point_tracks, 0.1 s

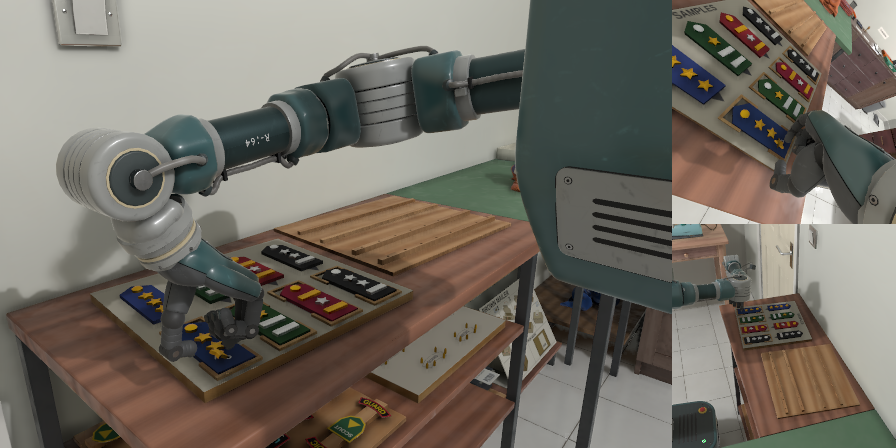R -133 136 531, -9 97 21, 69 -9 71, 18, tips 17 24 107, 16 72 112, 6 43 74, -10 40 66, -21 39 60. Base. Camera 1175, -1 -95 -30
0: (213.4, 242.5, 0.507)
1: (192.4, 358.0, 0.518)
2: (224.3, 348.1, 0.545)
3: (0.017, 0.024, 0.107)
4: (0.016, 0.072, 0.112)
5: (0.006, 0.043, 0.074)
6: (-0.010, 0.040, 0.066)
7: (-0.021, 0.039, 0.060)
base: (0.000, 0.000, 0.000)

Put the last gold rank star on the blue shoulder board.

0: (214.0, 239.9, 0.506)
1: (192.9, 355.5, 0.517)
2: (224.6, 345.8, 0.544)
3: (0.017, 0.023, 0.107)
4: (0.017, 0.070, 0.108)
